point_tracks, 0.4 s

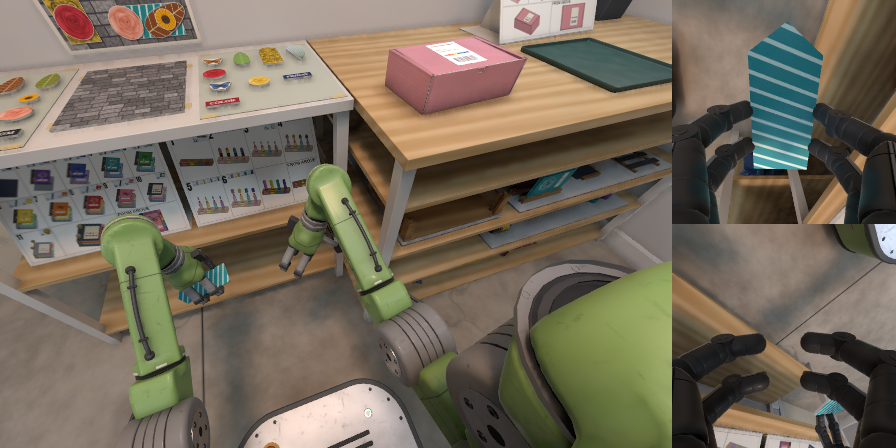R -98 100 672, -33 69 65, -31 57 -76, 25, tips 19 -21 130, 18 21 131, -18 21 130, -18 -21 131. L -318 140 664, 7 45 89, -52 -75 41, 49, tips 18 31 146, 18 -34 146, -18 -35 146, -18 31 146. Base. Head -19 50. Camera 1097, 0 -64 -77
0: (308.8, 230.6, 0.595)
1: (300.0, 256.5, 0.690)
2: (292.4, 268.7, 0.655)
3: (0.019, -0.021, 0.130)
4: (0.018, 0.021, 0.131)
5: (-0.018, 0.021, 0.130)
6: (-0.018, -0.021, 0.131)
10: (178.9, 264.4, 0.557)
11: (203.1, 267.8, 0.678)
12: (211.8, 291.0, 0.650)
13: (0.018, 0.031, 0.146)
14: (0.018, -0.034, 0.146)
15: (-0.018, -0.035, 0.146)
16: (-0.018, 0.031, 0.146)
base: (0.000, 0.000, 0.000)
head: (-0.329, 0.869)

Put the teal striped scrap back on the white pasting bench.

0: (308.4, 227.8, 0.588)
1: (299.6, 254.4, 0.683)
2: (291.8, 266.7, 0.648)
5: (-0.018, 0.020, 0.130)
6: (-0.018, -0.020, 0.131)
10: (176.5, 261.8, 0.549)
11: (202.3, 268.2, 0.667)
12: (209.2, 286.6, 0.645)
13: (0.018, 0.021, 0.144)
14: (0.018, -0.019, 0.144)
15: (-0.018, -0.021, 0.144)
16: (-0.018, 0.018, 0.144)
head: (-0.328, 0.869)
